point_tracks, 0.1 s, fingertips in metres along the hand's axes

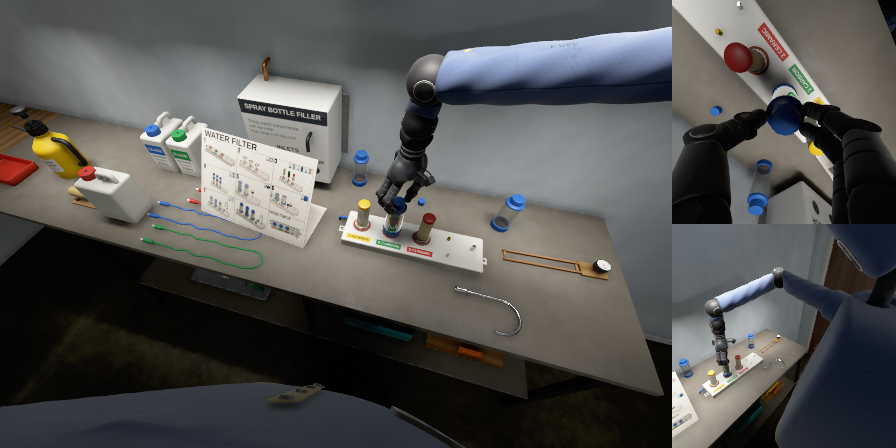R 186 -66 853, 0 61 79, -87 40 -30, 44, tips 0 -34 176, 15 33 178, -15 33 178. Base. Camera 826, 0 -61 -80
0: (406.2, 169.7, 0.758)
1: (406.9, 196.4, 0.863)
2: (389.5, 204.5, 0.844)
3 thumb: (0.000, -0.034, 0.176)
4 index: (0.015, 0.033, 0.178)
5 middle: (-0.015, 0.033, 0.178)
base: (0.000, 0.000, 0.000)

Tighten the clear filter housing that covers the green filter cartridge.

0: (405.9, 169.1, 0.758)
1: (403.1, 193.4, 0.869)
2: (392.8, 206.7, 0.837)
3 thumb: (0.000, -0.033, 0.176)
